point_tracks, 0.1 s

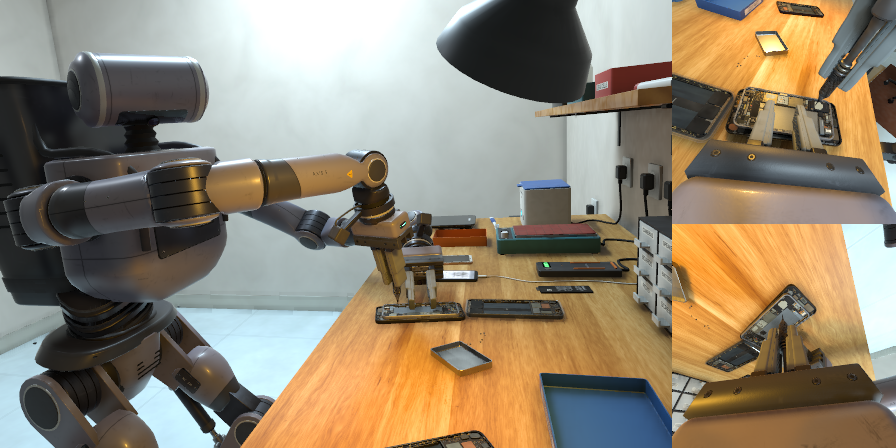R 104 94 858, 28 88 38, -74 -5 67, 13. L 161 142 893, -6 64 -76, -99 7 14, 28. Camera 339, -9 -98 -18
0: (376.6, 216.0, 0.813)
1: (400.8, 276.5, 0.847)
2: (385.7, 274.2, 0.869)
10: (416.7, 254.3, 0.984)
11: (408.1, 299.4, 0.896)
12: (434.1, 298.2, 0.890)

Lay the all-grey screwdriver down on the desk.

0: (370.3, 215.8, 0.827)
1: (395.7, 277.3, 0.849)
2: (389.6, 274.2, 0.871)
10: (416.9, 256.8, 0.985)
11: (408.3, 302.7, 0.898)
12: (434.3, 301.6, 0.891)
